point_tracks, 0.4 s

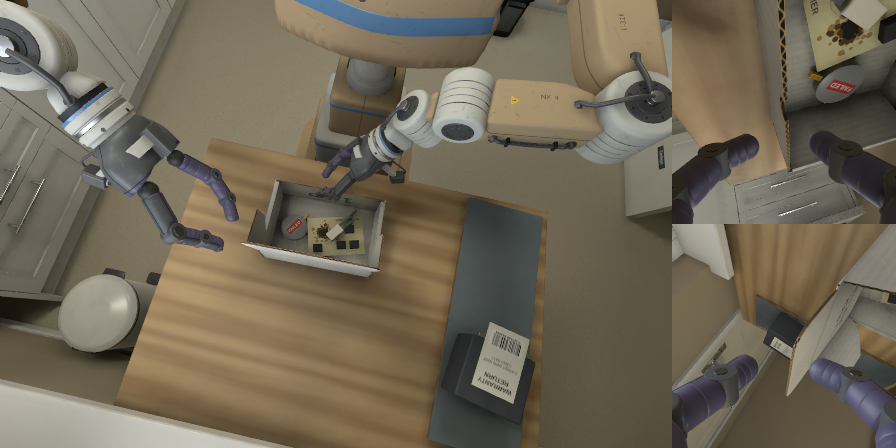R -142 2 418, 54 65 54, 14 -70 70, 32, tips 0 -25 146, 0 24 146. L -21 -84 678, -64 31 70, -17 83 -53, 32, tips 0 25 146, 0 -24 146. Base. Camera 1547, 5 -28 -96
0: (137.1, 150.5, 0.353)
1: (211.6, 240.4, 0.400)
2: (227.7, 210.6, 0.436)
3: (0.000, -0.025, 0.146)
4: (0.000, 0.024, 0.146)
10: (367.1, 153.6, 0.594)
11: (322.3, 191.2, 0.664)
12: (327.1, 171.3, 0.692)
13: (0.000, 0.025, 0.146)
14: (0.000, -0.024, 0.146)
base: (0.000, 0.000, 0.000)

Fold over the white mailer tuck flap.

0: (172.8, 171.6, 0.354)
1: (242.2, 259.7, 0.400)
2: (256.0, 228.5, 0.436)
10: (367.7, 153.9, 0.593)
11: (322.7, 191.4, 0.664)
12: (327.4, 171.5, 0.691)
